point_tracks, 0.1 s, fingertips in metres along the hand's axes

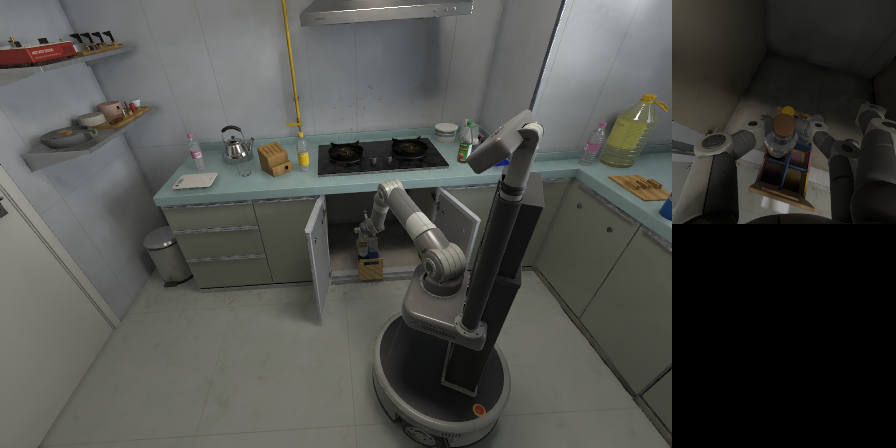R 179 29 1961, -15 9 98, 96 -24 17, 23, tips 0 -25 175, 30 95 176, 0 21 178, -30 99 175. Base. Camera 1605, -6 -81 -59
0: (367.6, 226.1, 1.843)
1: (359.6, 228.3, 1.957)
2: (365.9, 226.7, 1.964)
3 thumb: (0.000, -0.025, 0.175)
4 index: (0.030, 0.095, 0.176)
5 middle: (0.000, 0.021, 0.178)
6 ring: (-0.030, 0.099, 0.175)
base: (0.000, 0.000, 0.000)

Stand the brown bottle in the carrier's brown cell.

0: (367.9, 228.4, 1.852)
1: (361.0, 230.2, 1.968)
2: (365.1, 229.2, 1.972)
3 thumb: (0.000, -0.001, 0.165)
5 middle: (0.000, -0.017, 0.159)
